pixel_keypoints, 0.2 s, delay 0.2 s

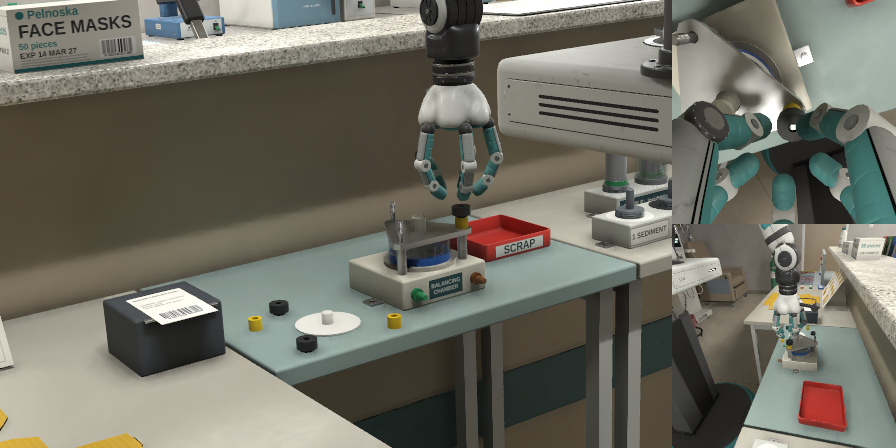R 173 -54 1591, 6 96 26, 74 13 -66, 40, tips 0 -28 147, 26 -8 147, 16 23 147, -17 23 147, -26 -9 146. Base. Camera 532, -6 -96 -26

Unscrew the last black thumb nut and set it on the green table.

R621350510607466513640477508t500500500i501500500m500500500r500500500l500500500
